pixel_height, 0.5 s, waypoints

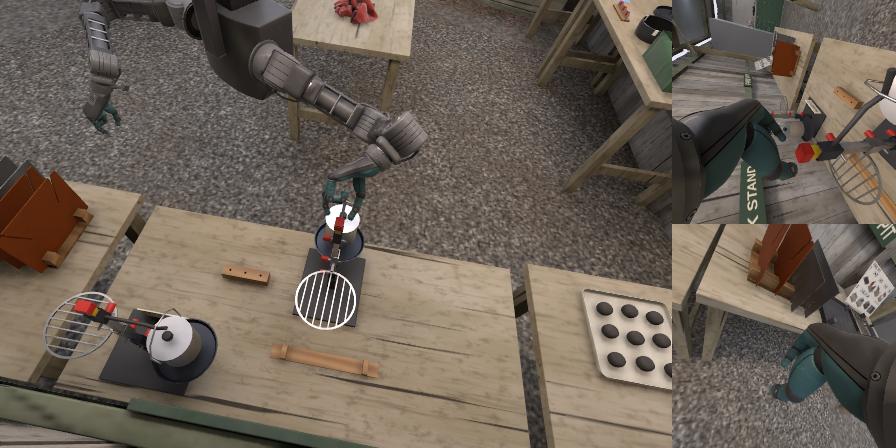R -748 897 948, 0 99 16, -61 12 -78, 19, tips 15 23 124, 15 70 126, 6 43 74, -10 40 66. L 50 647 443, -14 72 -68, 98 2 -18, 24, tips 15 -19 124, 15 -74 125, 7 -43 74, -10 -40 66. Base. Camera 1063, 6 84 54, 100 -7 0

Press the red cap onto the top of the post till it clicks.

R110126166500500500499t500500500i500500500m500500500r500500500 L323168464500501500500t500500500i500500500m500500500r500500499
